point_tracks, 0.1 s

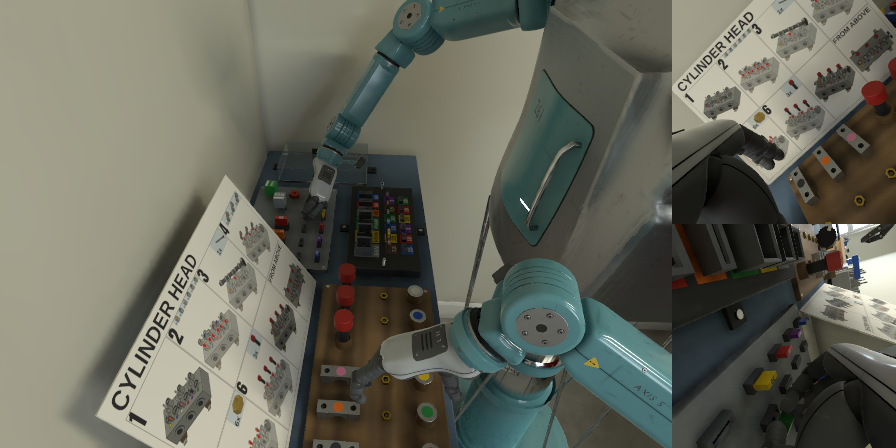R -78 -25 1020, -53 65 55, -4 62 -78, 6, tips 19 31 107, 18 61 109, 6 44 68. L 91 212 525, 3 77 64, 100 3 -8, 96, tips 15 12 123, 21 -106 124, 4 -106 125. Base. Camera 647, 0 -77 -64
0: (328.8, 178.5, 0.955)
1: (304.0, 209.8, 1.030)
2: (303.0, 216.1, 1.010)
3: (0.019, 0.031, 0.107)
4: (0.018, 0.061, 0.109)
5: (0.006, 0.044, 0.068)
10: (415.7, 333.1, 0.448)
11: (453.3, 392.1, 0.520)
12: (361.2, 386.7, 0.530)
13: (0.015, 0.012, 0.123)
14: (0.021, -0.106, 0.124)
15: (0.004, -0.106, 0.125)
base: (0.000, 0.000, 0.000)

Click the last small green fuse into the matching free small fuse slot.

0: (329.3, 179.4, 0.956)
1: (304.5, 210.9, 1.030)
2: (303.6, 216.4, 1.013)
3: (0.019, 0.034, 0.106)
4: (0.018, 0.057, 0.107)
10: (415.6, 333.2, 0.448)
11: (453.2, 392.1, 0.521)
12: (361.0, 386.7, 0.530)
